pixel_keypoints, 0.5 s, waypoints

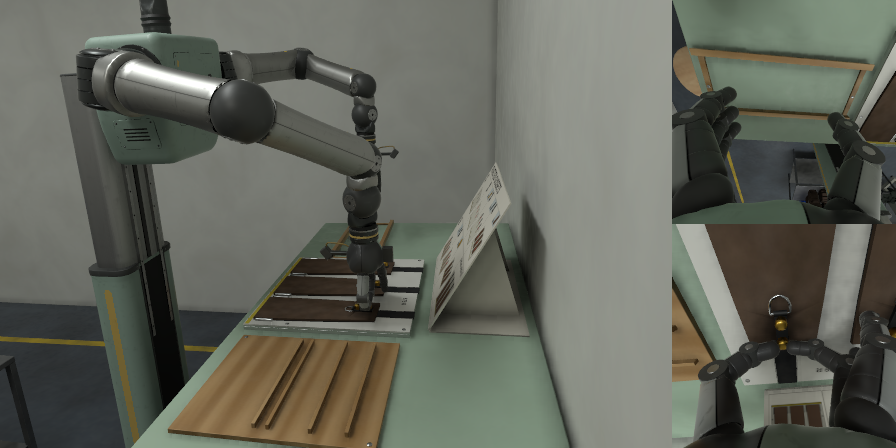R 68 172 1126, 7 95 30, 22 -31 92, 7, tips 0 -14 129, 23 87 141, 0 10 130, -23 87 141. L 97 -95 1613, 6 96 27, -22 27 -94, 105, tips 0 62 145, 23 -60 147, 0 -61 146, -23 -61 146. Base. Camera 505, -6 -96 -28

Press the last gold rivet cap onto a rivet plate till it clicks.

R528544502530626505532620499t500506497i500498501m500491495r500498501 L529393500527459497534444502t500501500i500500500m500500500r500500500 B500500500
